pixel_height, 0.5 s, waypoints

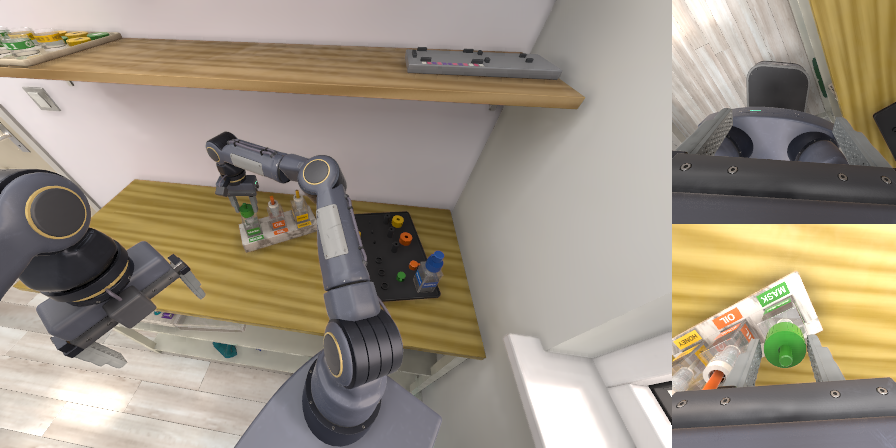R -300 572 595, 0 100 0, -100 0 -1, 49. L -257 361 137, 0 100 0, 59 0 81, 110. Base. Head -54 47. Camera 729, 0 74 68, 100 0 0

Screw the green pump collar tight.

R245207158500501500488 L159321369500500500500 B500500500 E501500
